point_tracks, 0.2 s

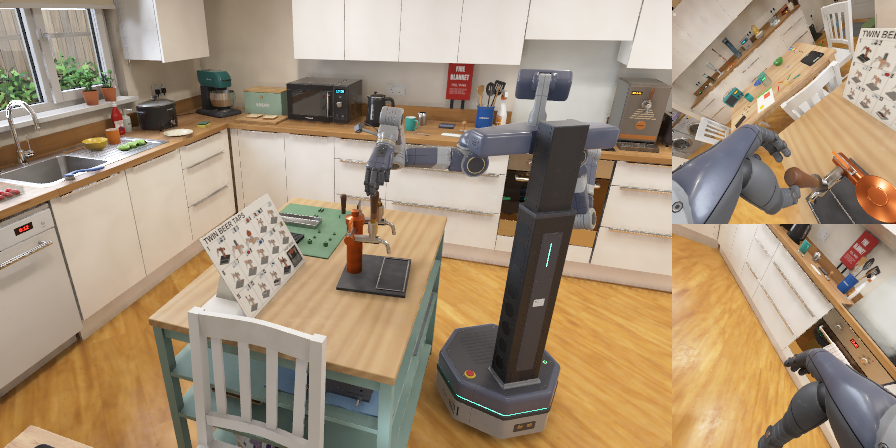R 1070 -165 2180, 0 91 42, -21 -41 89, 96, tips 15 -12 123, 21 106 124, 4 106 125, -13 107 122, -28 104 102. L 121 -112 1464, 0 91 43, 38 -39 84, 41, tips 15 -18 124, 24 -74 125, 6 -74 125, -10 -40 66, -22 -39 58. Base. Camera 877, 0 -91 -42
0: (564.8, 164.1, 2.130)
1: (567.6, 192.5, 2.128)
2: (552.0, 184.3, 2.231)
3: (0.015, -0.012, 0.123)
4: (0.021, 0.106, 0.124)
5: (0.004, 0.106, 0.125)
6: (-0.013, 0.107, 0.122)
7: (-0.028, 0.104, 0.102)
10: (374.4, 151.7, 1.413)
11: (375.8, 185.0, 1.489)
12: (369.9, 191.3, 1.438)
13: (0.015, -0.018, 0.124)
14: (0.024, -0.074, 0.125)
15: (0.006, -0.074, 0.125)
16: (-0.010, -0.040, 0.066)
17: (-0.022, -0.039, 0.058)
base: (0.000, 0.000, 0.000)

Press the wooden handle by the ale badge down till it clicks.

0: (564.7, 164.1, 2.130)
1: (567.6, 192.5, 2.128)
2: (551.9, 184.3, 2.231)
10: (374.2, 157.5, 1.421)
11: (375.5, 190.5, 1.497)
12: (369.9, 196.7, 1.447)
13: (0.015, -0.019, 0.124)
17: (-0.022, -0.039, 0.059)
